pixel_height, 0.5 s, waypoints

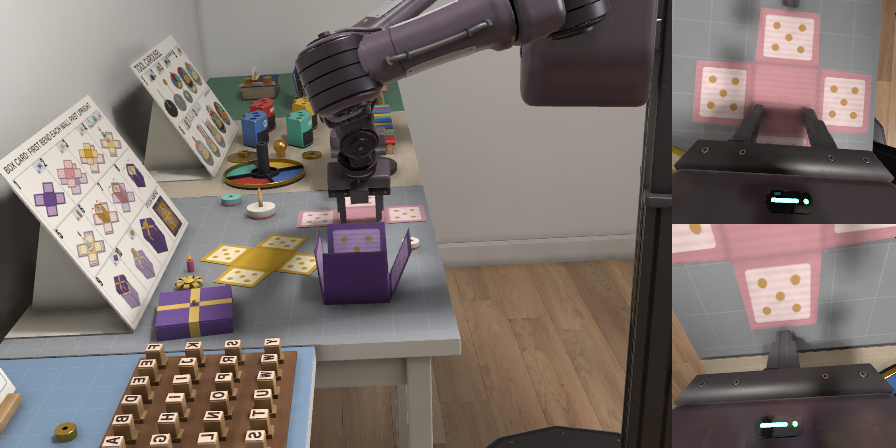R 16 556 1593, 0 100 3, -100 0 3, 0. L 13 552 1429, 1 88 47, 100 0 -3, 55. Base. Camera 568, -2 37 93, 100 6 0

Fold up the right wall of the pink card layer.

R360188012499499500500 L360215013500499500501 B500500500
